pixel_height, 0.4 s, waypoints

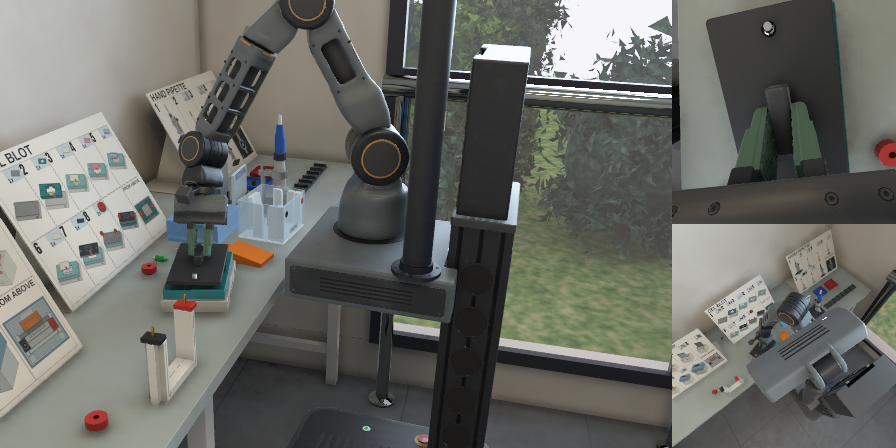R -239 522 1154, 1 90 -43, -100 -2 -6, 16. Base. Camera 605, 1 37 93, 100 -4 0

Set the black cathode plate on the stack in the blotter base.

R199253074500500500493 B500500500
